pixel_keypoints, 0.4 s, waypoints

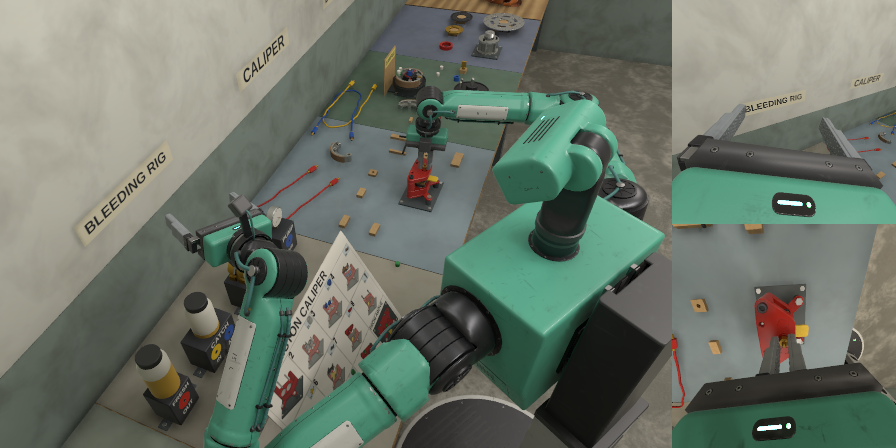R 262 -175 1537, 6 71 71, 96 16 -24, 13. L -224 -23 887, -66 -45 60, 75 -33 57, 110. Base. Camera 1099, -6 -70 -71

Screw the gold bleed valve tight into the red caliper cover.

R590360500579408501595411499 L407529500401462500333497500 B500500500
